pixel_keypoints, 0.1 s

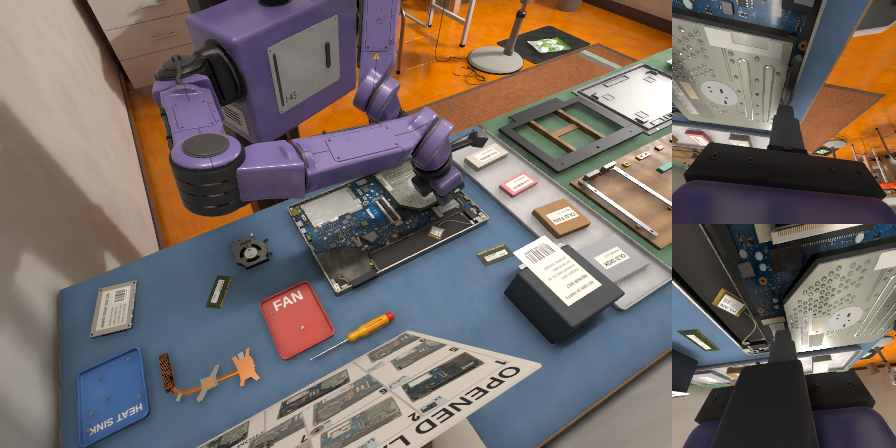R 230 -55 737, 41 42 81, -46 -67 58, 0. L 158 -159 826, 39 40 83, -46 -69 56, 0. Base. Camera 1390, -4 -62 -78

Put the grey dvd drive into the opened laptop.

R596415508609466506601455510 L553353502564398501568404501 B500500500
